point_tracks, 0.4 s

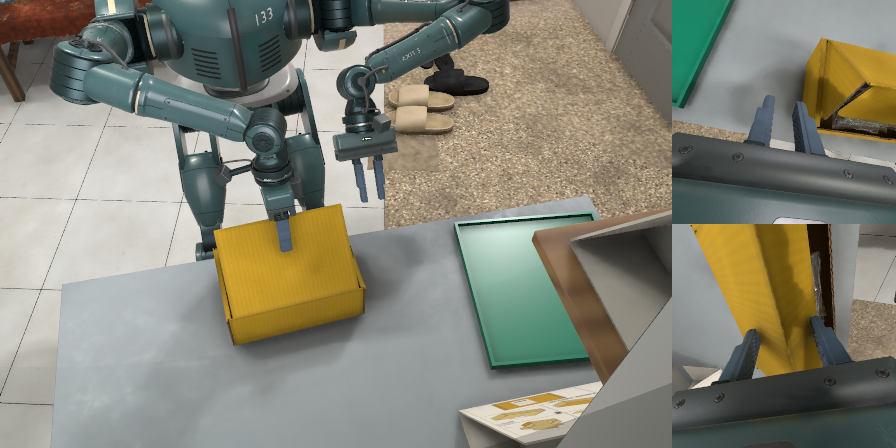R -97 17 1148, 7 79 61, -25 -58 78, 58. L 69 -56 1205, 16 97 19, -97 18 -13, 22. Base. Camera 1824, -1 -62 -79
0: (272.4, 176.7, 1.075)
1: (285.3, 245.4, 1.118)
2: (277.3, 219.7, 1.178)
10: (361.9, 130.1, 1.183)
11: (360.6, 195.4, 1.203)
12: (382.2, 191.4, 1.208)
base: (0.000, 0.000, 0.000)

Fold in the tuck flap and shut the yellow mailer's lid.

0: (269.2, 175.6, 1.132)
1: (283.8, 246.2, 1.142)
2: (276.3, 225.9, 1.224)
10: (361.7, 130.4, 1.183)
11: (360.5, 195.7, 1.203)
12: (382.1, 191.7, 1.208)
